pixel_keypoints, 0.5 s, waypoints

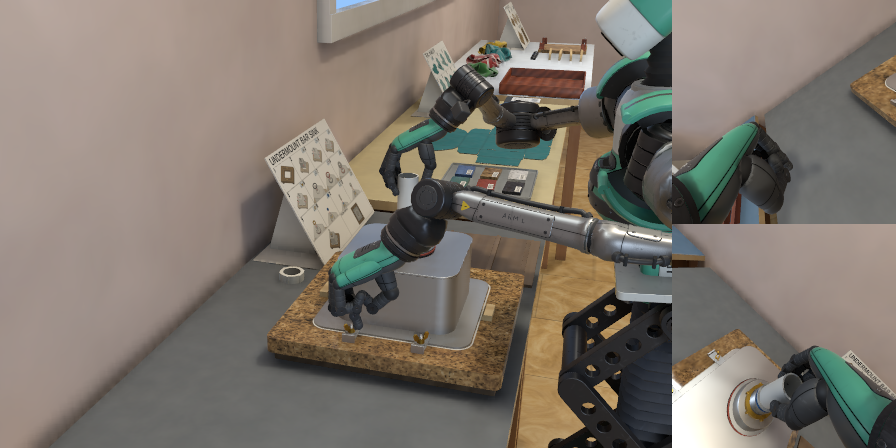R 137 -67 1449, -1 94 34, -99 -6 13, 31, tips 16 25 124, 21 70 125, 3 71 125, -12 65 122, -28 67 109. L 31 137 1068, -1 93 36, 98 8 -20, 0, tips 22 -44 81, 17 -48 125, 6 -43 75, -10 -40 66, -22 -38 60. Base. Camera 1513, 0 -93 -36

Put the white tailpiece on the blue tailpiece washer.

R575355500581448501563447500t503532488i499479493m501488496r500500500l500500500 L523526500t500500500i500500500m500500500r500500500l499500501 B500500500
